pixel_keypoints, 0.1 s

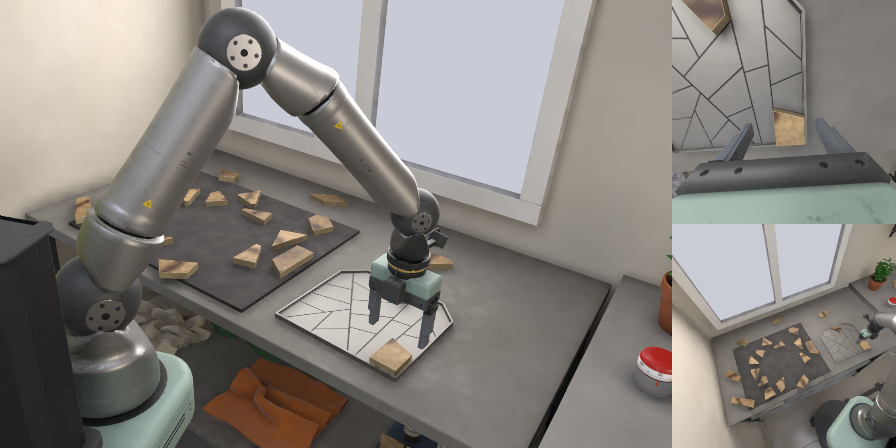R 108 180 1028, -7 89 46, 80 32 -51, 89. Base. Camera 685, 6 -88 -46

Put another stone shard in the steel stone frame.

R557531516524602514576638516 B500500500
